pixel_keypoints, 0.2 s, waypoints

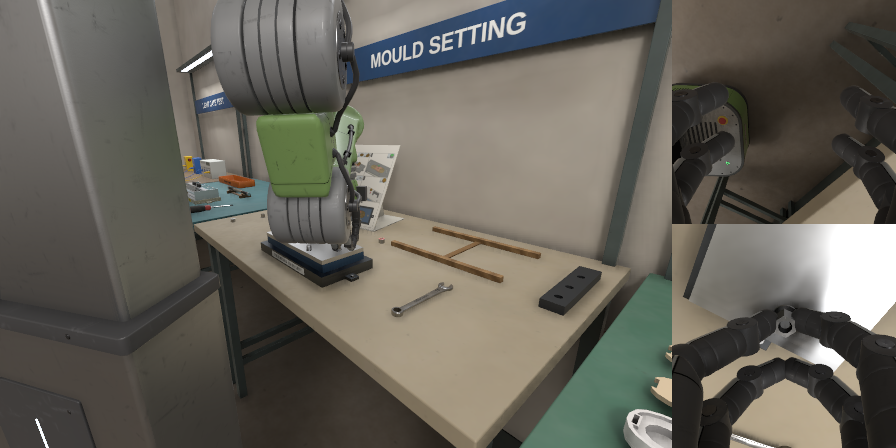R 18 46 724, 3 96 28, 36 -27 89, 6, tips 18 -10 146, 18 12 147, -18 5 145, -18 -4 145. L -616 -36 976, 3 96 29, 28 -29 92, 70, tips 18 43 147, 18 -43 147, -18 -43 147, -18 43 147. Base. Camera 325, -3 -96 -29

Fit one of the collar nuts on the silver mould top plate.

R505452494503531500508527488t500526485i500462476m500468478r500532477 L292423500311476495288486504t500500500i500499500m500500500r500499500 B500500500
